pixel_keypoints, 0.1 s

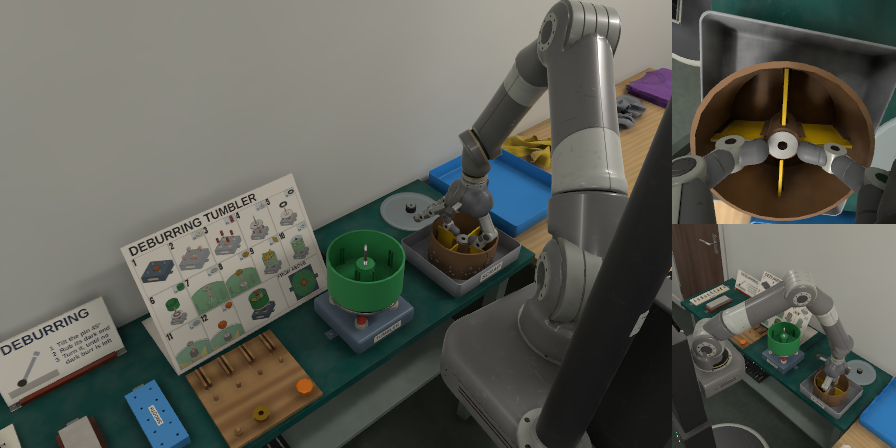R 326 36 1430, 1 77 63, -70 -45 55, 28, tips 0 -28 158, 30 125 157, 0 24 160, -30 124 157. Base. Camera 1812, -1 -77 -64

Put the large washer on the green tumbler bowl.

R632463500632525502618514499t500499500i500500500m500498500r500500500 B500500500
